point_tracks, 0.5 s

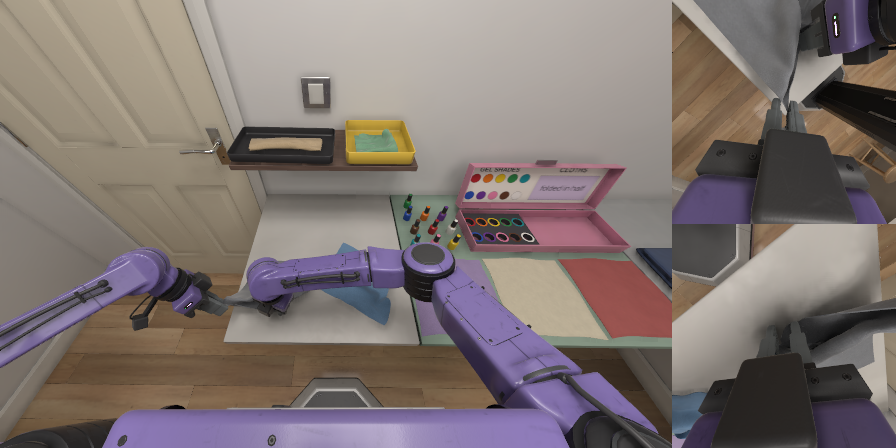R -174 247 660, -10 61 79, -93 -34 15, 20. L -299 213 576, 34 60 72, 61 44 -66, 11. Base. Head 0 50. Camera 678, 0 -64 -77
0: (270.8, 292.1, 0.565)
1: (282.1, 309.7, 0.657)
2: (270.0, 304.2, 0.663)
10: (179.0, 287.4, 0.489)
11: (220.2, 310.1, 0.565)
12: (217.0, 301.7, 0.586)
base: (0.000, 0.000, 0.000)
head: (-0.001, 0.872)

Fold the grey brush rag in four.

0: (270.8, 291.8, 0.567)
1: (279.3, 308.2, 0.660)
2: (270.5, 304.2, 0.664)
10: (179.0, 287.3, 0.489)
11: (220.0, 309.5, 0.566)
12: (217.2, 302.1, 0.585)
